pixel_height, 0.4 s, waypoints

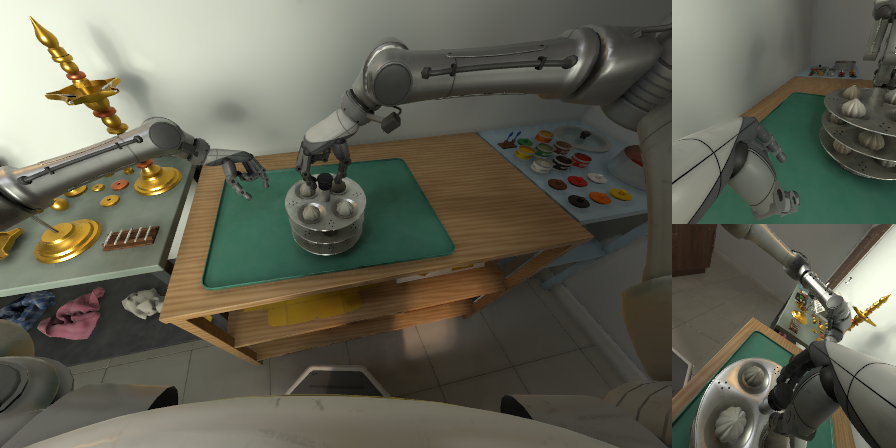R -23 327 394, 1 100 1, -100 1 -8, 39, tips 14 23 134, 26 78 136, 7 78 135, -11 43 72. L -225 430 478, 40 87 -30, -60 0 -80, 28, tips 14 -20 134, 16 -81 135, 7 -47 80, -11 -43 71. Camera 537, 0 77 63, 100 0 0

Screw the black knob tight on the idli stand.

R324179212498403500499t500500500m500499500r500500499 L256188107t500500500i500500500m500501499r500500500
